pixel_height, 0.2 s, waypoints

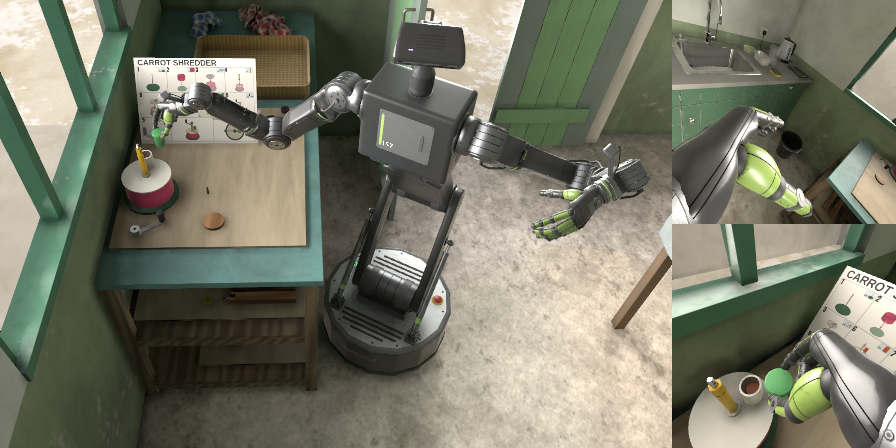R -524 1344 1501, -43 85 -30, -57 1 82, 21, tips 15 22 124, 15 70 125, 7 44 65, -10 42 58, -21 41 52. L 532 1118 998, -81 50 30, 34 -1 94, 96, tips 15 12 123, 21 -106 124, 4 -106 125, -13 -107 122, -28 -104 102. Base. Camera 1575, 2 77 64, 100 -3 0

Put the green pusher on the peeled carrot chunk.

R146136225500504500485t501510498i501490498m500501498r500501498l500500499 L540209457500500500500 B500500500
